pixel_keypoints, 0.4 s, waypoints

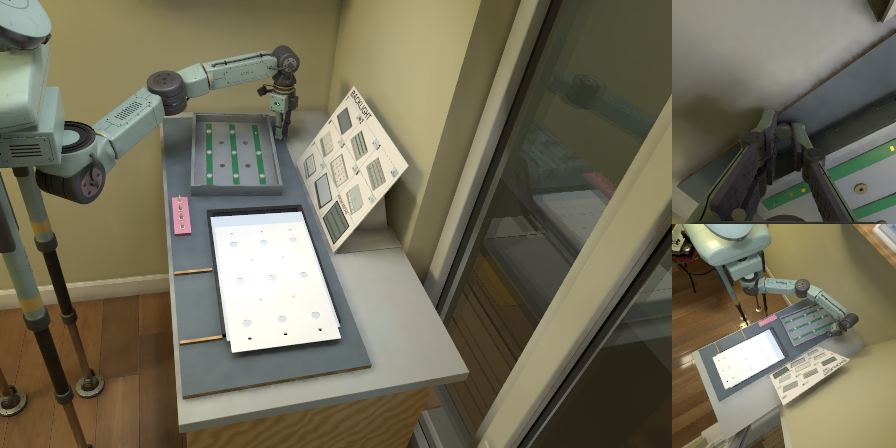R -182 -299 1720, -13 77 63, -35 55 -75, 14. Base. Camera 913, 13 -77 -63

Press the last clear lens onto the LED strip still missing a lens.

R444291482444341480439345486
